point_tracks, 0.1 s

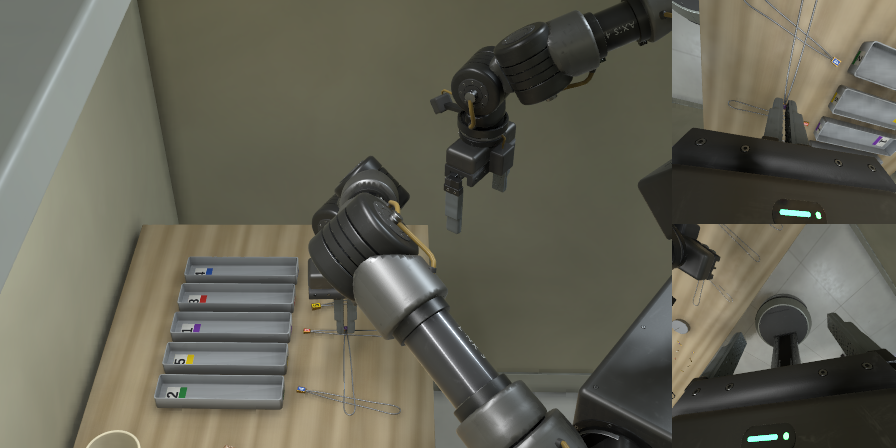R 207 -31 1439, 4 77 64, 63 -52 58, 110. L 15 158 1554, 2 80 61, -100 3 0, 6. Camera 1201, -4 -77 -64
0: (480.9, 134.4, 1.362)
1: (451.2, 224.9, 1.401)
2: (500.3, 180.2, 1.476)
10: (343.7, 264.5, 1.482)
11: (336.6, 323.2, 1.554)
12: (352.7, 322.8, 1.554)

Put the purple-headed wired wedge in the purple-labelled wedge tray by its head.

0: (480.9, 134.5, 1.362)
1: (451.2, 224.9, 1.401)
2: (500.3, 180.2, 1.476)
10: (332.6, 260.5, 1.490)
11: (326.2, 317.3, 1.565)
12: (338.2, 319.9, 1.561)
